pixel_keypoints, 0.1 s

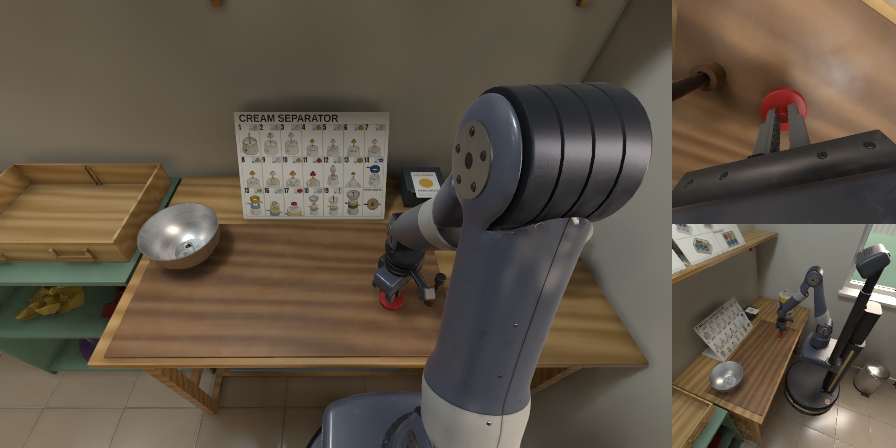R 131 165 720, 0 67 74, -74 50 -45, 13. Base. Head 0 48. Camera 680, 0 -67 -74

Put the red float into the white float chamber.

R563558496558598494551607499 E500500
